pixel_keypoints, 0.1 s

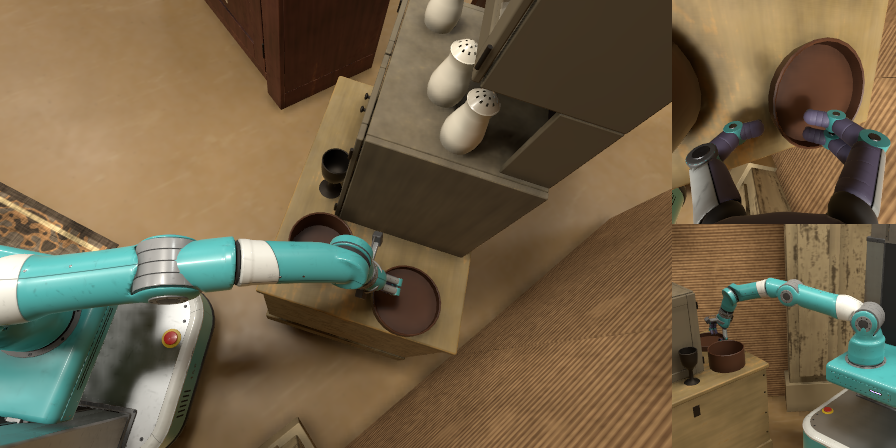R 90 130 793, 31 30 90, 91 17 -38, 34, tips 0 -25 109, 10 24 109, -10 24 109. Camera 823, 12 -38 -92

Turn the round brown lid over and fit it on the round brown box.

R526572501529583500550591503t500503500i500498500m500498501
